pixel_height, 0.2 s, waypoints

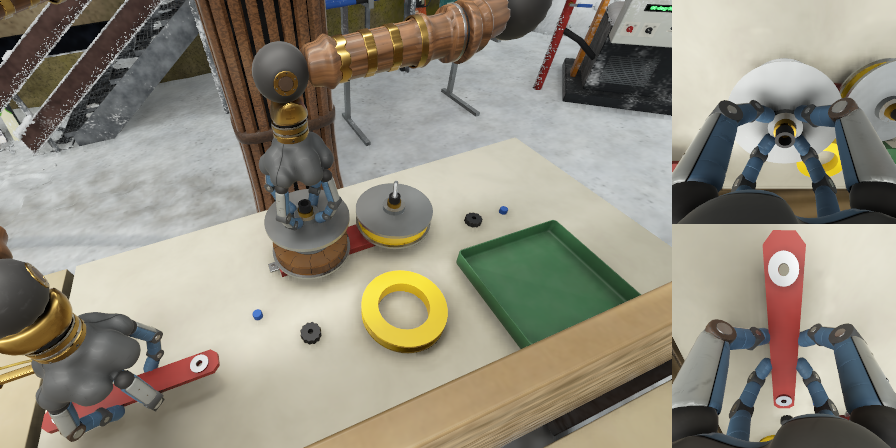R -365 562 179, 0 100 0, 42 0 91, 52, tips 0 -37 177, 34 3 176, 3 34 176, -34 -3 176. L -92 479 493, 0 100 0, 41 0 91, 45, tips 0 34 178, 31 -1 176, 0 -31 176, -34 -1 177. Base. Camera 627, -4 73 69, 100 6 0

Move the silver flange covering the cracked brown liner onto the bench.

R133387066500500500485t502518491i479480489m481479488r520519490 L302197183500500500485t500481491i476501487m500524488r527503486 B500500500
